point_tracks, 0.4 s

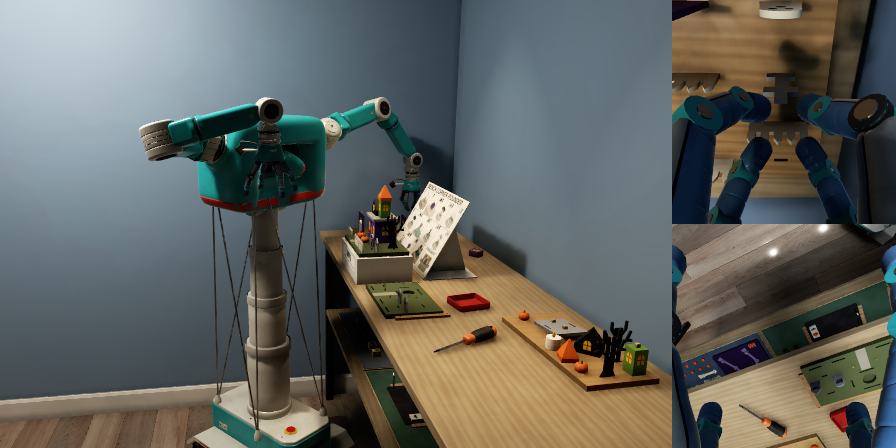R -179 -94 1659, 0 97 24, 87 -12 48, 126, tips 0 -73 123, 72 0 123, 0 72 123, -72 0 123. L 331 -72 2676, -1 97 24, -82 -14 55, 26, tips 0 20 123, 19 0 123, 0 -20 123, -20 0 123. Base. Camera 658, 0 -97 -23
0: (268.7, 144.8, 1.630)
1: (245.0, 191.1, 1.623)
2: (293.9, 186.2, 1.694)
3: (0.000, -0.073, 0.123)
4: (0.072, 0.000, 0.123)
5: (0.000, 0.072, 0.123)
6: (-0.072, 0.000, 0.123)
10: (410.7, 179.9, 2.647)
11: (405.1, 206.0, 2.688)
12: (414.3, 207.3, 2.663)
13: (0.000, 0.020, 0.123)
14: (0.019, 0.000, 0.123)
15: (0.000, -0.020, 0.123)
16: (-0.020, 0.000, 0.123)
base: (0.000, 0.000, 0.000)

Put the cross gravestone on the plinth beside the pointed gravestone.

10: (411.4, 187.7, 2.652)
11: (405.7, 213.6, 2.694)
12: (414.9, 215.1, 2.668)
15: (0.000, -0.019, 0.123)
